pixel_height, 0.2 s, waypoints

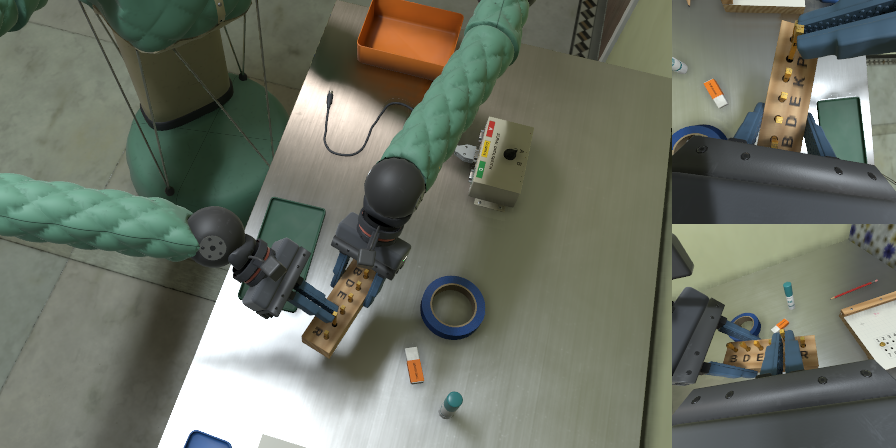R 0 1017 360, 78 52 -35, -42 0 -91, 5. L 43 1071 418, -26 87 -42, -84 0 54, 52. Camera 1194, 1 89 45, 100 -1 0

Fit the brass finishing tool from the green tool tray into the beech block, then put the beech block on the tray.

R326311174500500500495 L352288123500500500486
